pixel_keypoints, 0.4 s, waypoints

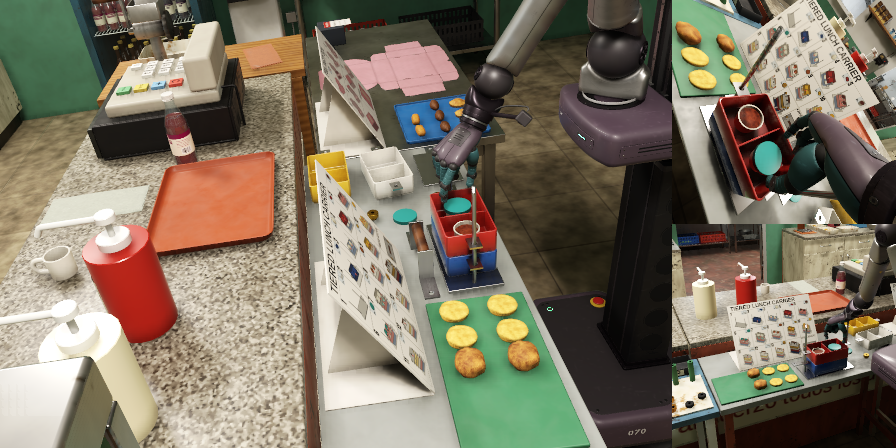R 259 -74 1330, 8 78 62, -77 45 -46, 44, tips 15 6 124, 15 87 125, 6 43 71, -10 40 62, -22 39 56. Base. Camera 872, -13 -82 -56

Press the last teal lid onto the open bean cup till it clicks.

R617310463626379466603399463t500500500i500500500m500501503r500500504l501500503 B500500500
